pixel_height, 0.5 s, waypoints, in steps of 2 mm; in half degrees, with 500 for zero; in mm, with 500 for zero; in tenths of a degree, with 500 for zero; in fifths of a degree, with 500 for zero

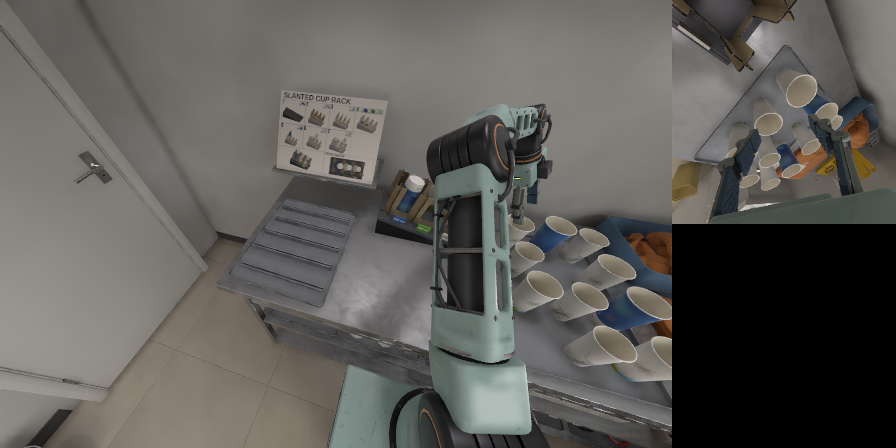R 576 465 499, 47 87 -13, 68 -26 69, 84. Base. Head 17 47. Camera 1570, 0 73 68, 100 0 0

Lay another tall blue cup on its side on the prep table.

R567215547454461468499 B500500500
